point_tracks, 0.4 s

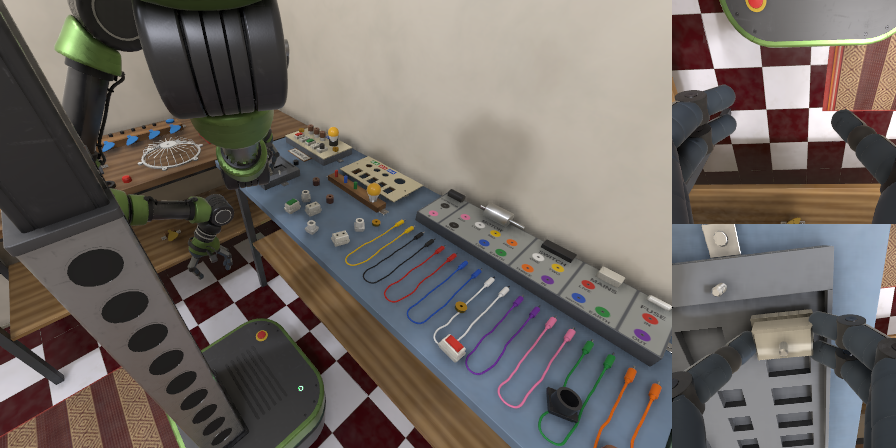R -255 -198 1098, -2 77 63, -78 39 -50, 35, tips 0 -26 146, 12 25 146, -12 26 146. L -410 153 1032, 0 76 65, -83 36 -42, 69, tips 0 44 145, 12 -42 147, -12 -42 147. Base. Camera 1413, 0 -76 -65
0: (258.8, 135.6, 1.022)
1: (270.2, 165.4, 1.111)
2: (256.5, 170.0, 1.084)
3: (0.000, -0.026, 0.146)
4: (0.012, 0.025, 0.146)
5: (-0.012, 0.026, 0.146)
10: (202.8, 243.0, 0.954)
11: (199.3, 274.4, 1.013)
12: (225.8, 263.0, 1.051)
13: (0.000, 0.044, 0.145)
14: (0.012, -0.042, 0.147)
15: (-0.012, -0.042, 0.147)
base: (0.000, 0.000, 0.000)

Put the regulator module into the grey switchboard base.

0: (259.2, 136.8, 1.025)
1: (268.7, 167.0, 1.111)
2: (258.8, 170.3, 1.091)
3: (0.000, -0.015, 0.143)
4: (0.012, 0.016, 0.144)
5: (-0.012, 0.017, 0.144)
10: (202.8, 243.0, 0.954)
11: (199.1, 274.4, 1.013)
12: (226.0, 262.9, 1.052)
13: (0.000, 0.045, 0.145)
14: (0.012, -0.043, 0.147)
15: (-0.012, -0.043, 0.147)
